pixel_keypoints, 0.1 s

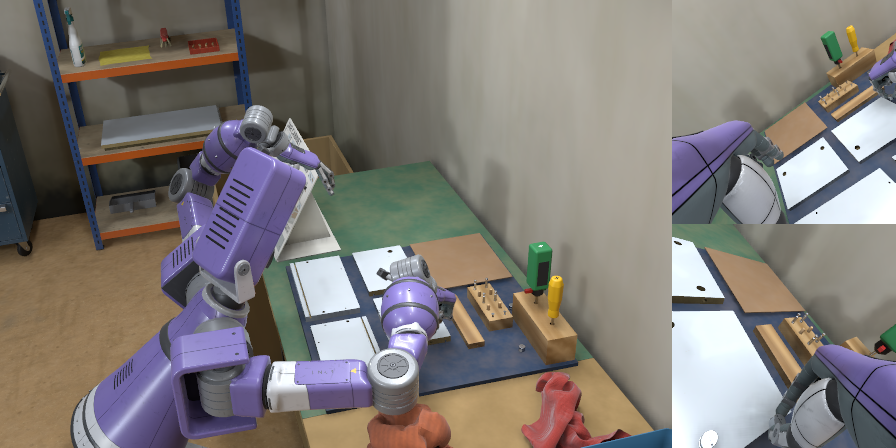R 227 239 1784, 2 89 46, 73 -33 60, 2, tips 15 34 124, 17 58 125, 7 45 62, -10 43 56. L -71 -76 1910, 6 87 49, -98 15 -15, 96, tips 15 12 123, 21 -106 124, 4 -106 125, -13 -107 122. Base. Camera 1999, -6 -87 -49

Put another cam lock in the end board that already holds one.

R583570524580636525584632522t502509497i501491497m500500500r500500500 L467388500448459500493448500 B500500500
